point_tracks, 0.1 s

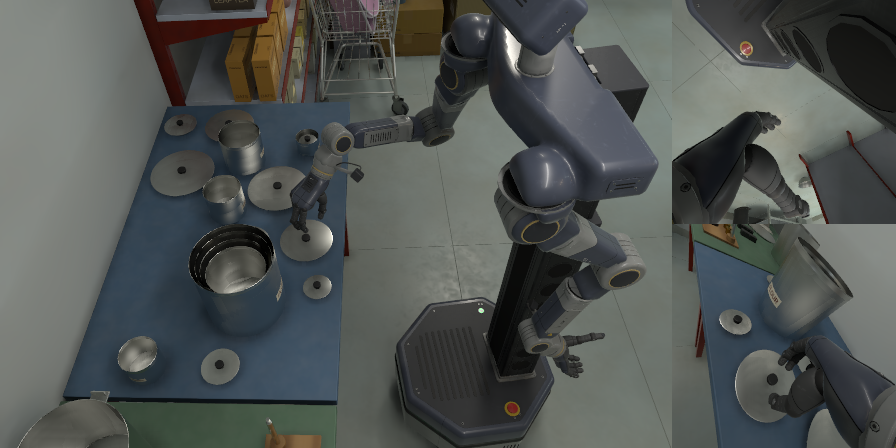R -64 -8 1511, 3 66 75, -73 52 -44, 44, tips 15 17 124, 24 76 125, 6 76 125, -10 40 66, -21 39 59. L 668 330 1497, 99 -1 17, 12 -65 -75, 96, tips 15 21 118, 21 -115 119, 4 -115 120, -13 -116 117, -28 -113 96. Base. Camera 2051, -7 -64 -77
0: (308.2, 188.1, 1.422)
1: (320.0, 213.9, 1.526)
2: (301.8, 226.4, 1.497)
3: (0.015, 0.017, 0.124)
4: (0.024, 0.076, 0.125)
5: (0.006, 0.076, 0.125)
6: (-0.010, 0.040, 0.066)
7: (-0.021, 0.039, 0.059)
10: (546.2, 350.0, 1.477)
11: (598.5, 337.0, 1.454)
12: (578.4, 358.3, 1.541)
13: (0.015, 0.021, 0.118)
14: (0.021, -0.115, 0.119)
15: (0.004, -0.115, 0.120)
16: (-0.013, -0.116, 0.117)
17: (-0.028, -0.113, 0.096)
base: (0.000, 0.000, 0.000)

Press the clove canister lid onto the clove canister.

0: (309.1, 204.0, 1.392)
1: (321.0, 228.7, 1.497)
2: (302.8, 242.3, 1.468)
4: (0.024, 0.077, 0.125)
7: (-0.021, 0.039, 0.060)
10: (546.1, 349.9, 1.477)
11: (598.5, 336.9, 1.454)
12: (578.4, 358.2, 1.541)
15: (0.004, -0.116, 0.121)
16: (-0.013, -0.115, 0.116)
